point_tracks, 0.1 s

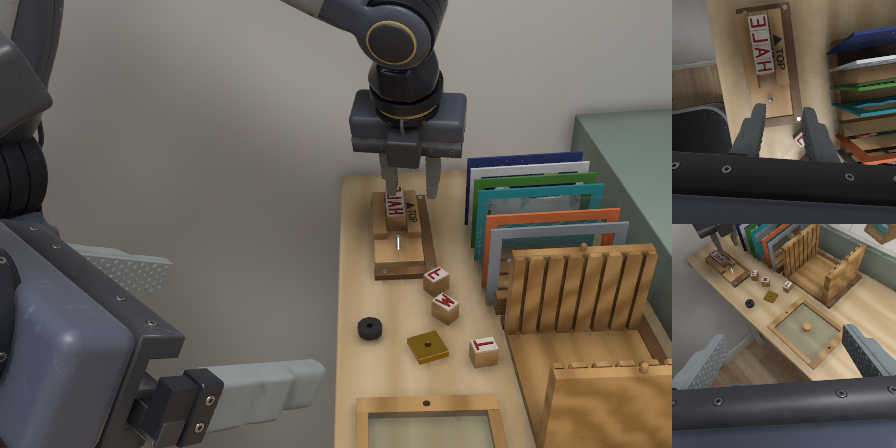R -62 51 320, 56 13 82, 74 37 -57, 110. L 86 -45 707, 13 59 79, 97 9 -23, 34. Camera 488, -8 -82 -57
0: (-29.9, 322.2, 0.222)
1: (142.1, 271.0, 0.357)
2: (303.6, 388.5, 0.283)
10: (406.4, 104.8, 0.612)
11: (435.1, 185.3, 0.701)
12: (387.4, 181.8, 0.713)

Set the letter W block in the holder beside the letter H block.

0: (-28.9, 322.6, 0.222)
1: (142.9, 271.3, 0.357)
2: (304.6, 388.8, 0.283)
10: (421.2, 113.2, 0.567)
11: (454.5, 203.6, 0.649)
12: (404.7, 195.2, 0.668)
